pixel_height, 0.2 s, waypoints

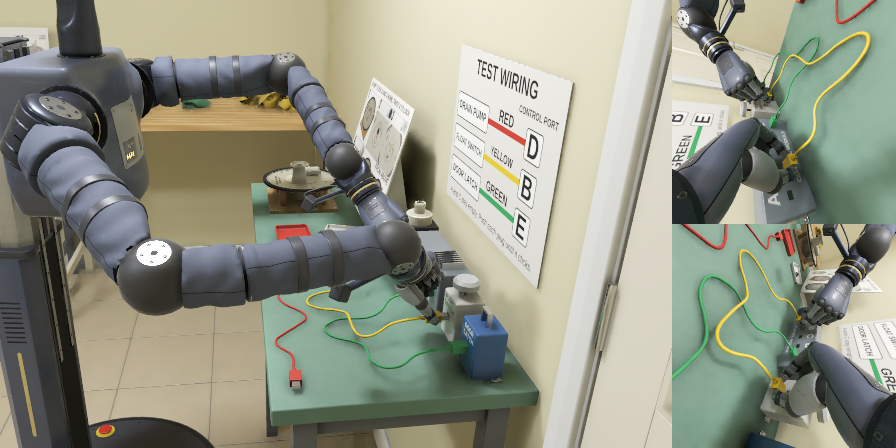R 170 516 885, 54 84 8, -14 -1 99, 5, tips 15 33 124, 16 60 125, 6 45 62, -10 43 56, -22 42 51. L 140 515 1073, 55 83 9, -18 1 98, 6, tips 16 -32 124, 16 -60 125, 7 -46 63, -10 -43 56, -22 -42 51. Camera 566, 1 38 92, 100 -3 0

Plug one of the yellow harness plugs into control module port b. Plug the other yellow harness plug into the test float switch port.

R431312049498499501495t502513496i502487496m500500500r500500500l501499501 L402260051500500500494t501488496i502512495m500501501r500501500l501500501
